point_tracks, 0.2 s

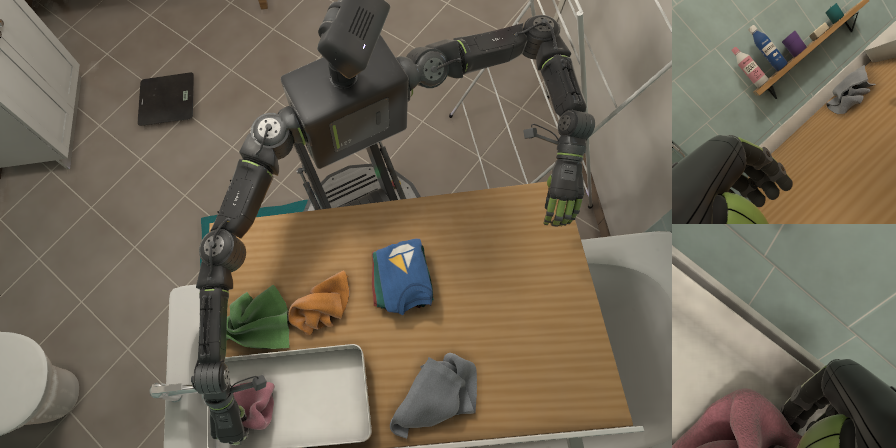R -229 497 1303, 11 31 94, 9 94 -32, 8, tips 14 34 124, 19 57 126, 6 58 126, -13 55 122, -29 58 110. L 537 -28 1318, 0 73 68, 24 -66 71, 45, tips 15 -17 124, 21 -77 125, 4 -77 125, -12 -77 122, -27 -79 110. Base. Camera 2248, -11 -37 -92
0: (228.7, 425.1, 1.190)
1: (242.9, 416.6, 1.307)
2: (243.2, 428.6, 1.298)
3: (0.014, 0.034, 0.124)
4: (0.019, 0.057, 0.126)
5: (0.006, 0.058, 0.126)
6: (-0.013, 0.055, 0.122)
7: (-0.029, 0.058, 0.110)
10: (562.2, 173.9, 1.236)
11: (547.4, 203.6, 1.341)
12: (548.7, 220.4, 1.294)
13: (0.015, -0.017, 0.124)
14: (0.021, -0.077, 0.125)
15: (0.004, -0.077, 0.125)
16: (-0.012, -0.077, 0.122)
17: (-0.027, -0.079, 0.110)
base: (0.000, 0.000, 0.000)

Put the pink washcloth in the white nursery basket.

0: (228.5, 425.1, 1.190)
1: (242.6, 411.8, 1.311)
2: (243.2, 433.6, 1.295)
3: (0.016, 0.022, 0.125)
4: (0.022, 0.070, 0.125)
5: (0.004, 0.071, 0.125)
6: (-0.012, 0.068, 0.122)
7: (-0.028, 0.068, 0.110)
10: (562.2, 173.9, 1.236)
11: (547.4, 203.6, 1.341)
12: (548.6, 220.4, 1.294)
14: (0.021, -0.078, 0.126)
15: (0.004, -0.077, 0.124)
16: (-0.013, -0.078, 0.121)
